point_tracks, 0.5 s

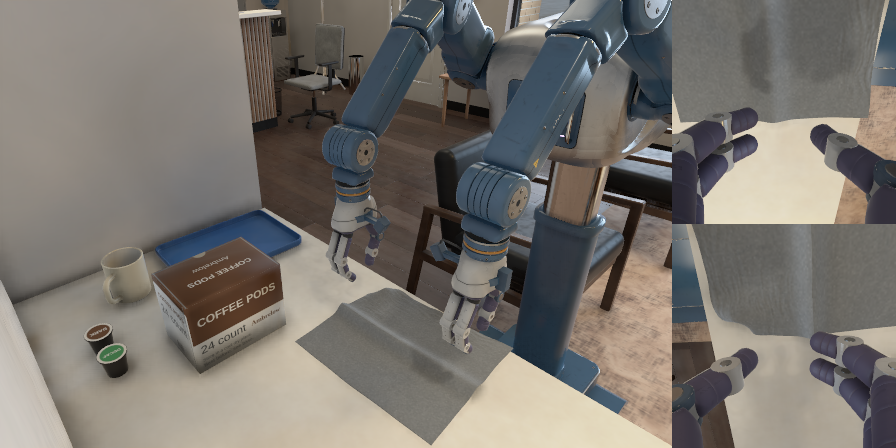R 42 78 874, 8 87 49, -75 38 -55, 40, tips 0 -29 145, 12 28 147, -12 28 147. L 209 165 708, 3 87 49, 75 -34 57, 40, tips 0 29 145, 12 -28 146, -12 -28 146. Camera 595, -3 -87 -49
0: (353.4, 208.2, 0.815)
1: (368.4, 257.3, 0.891)
2: (345.8, 270.7, 0.858)
3: (0.000, -0.029, 0.145)
4: (0.012, 0.028, 0.147)
5: (-0.012, 0.028, 0.147)
10: (480.8, 266.0, 0.649)
11: (482.0, 321.2, 0.725)
12: (459.4, 339.9, 0.691)
13: (0.000, 0.029, 0.145)
14: (0.012, -0.028, 0.146)
15: (-0.012, -0.028, 0.146)

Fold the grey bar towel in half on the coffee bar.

0: (353.2, 221.3, 0.823)
1: (366.3, 269.5, 0.898)
2: (344.1, 282.9, 0.864)
10: (480.0, 282.9, 0.659)
11: (480.6, 337.0, 0.733)
12: (459.2, 356.0, 0.697)
